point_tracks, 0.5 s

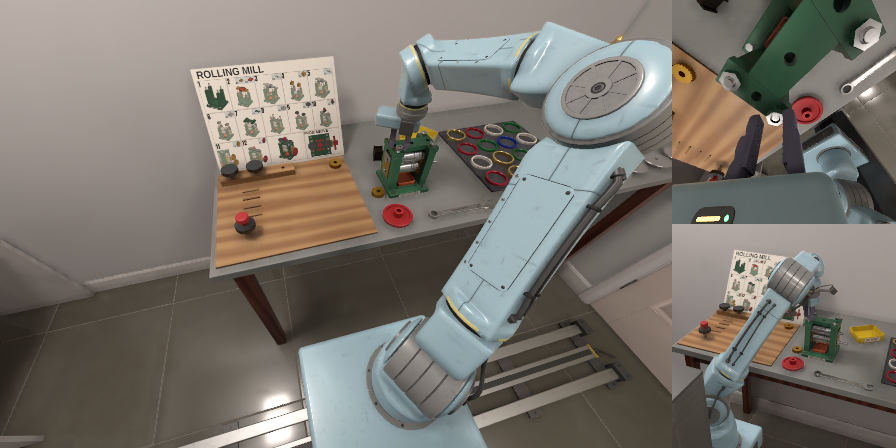R 176 -206 668, 3 56 83, 94 26 -21, 24. Base. Camera 557, 0 -63 -78
0: (412.8, 99.7, 0.568)
1: (394.3, 142.1, 0.672)
2: (411.2, 145.4, 0.663)
base: (0.000, 0.000, 0.000)

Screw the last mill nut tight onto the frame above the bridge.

0: (412.9, 97.3, 0.577)
1: (398.4, 143.1, 0.672)
2: (406.0, 144.6, 0.667)
